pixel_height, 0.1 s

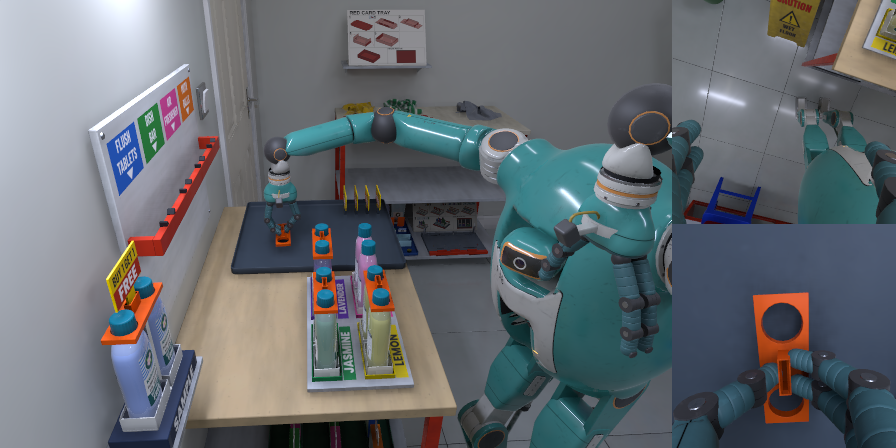R -152 628 1138, 0 100 0, -99 0 -12, 3, tips 0 -10 144, 12 10 146, -12 10 146. L 320 360 458, 0 100 0, -31 0 95, 126, tips 0 75 145, 12 -74 147, -12 -74 147. Base. Camera 676, 0 47 88, 100 0 0

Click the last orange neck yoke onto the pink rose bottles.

R282214095500500500497t500519490i500485493m500485493 L587302316 B500500500
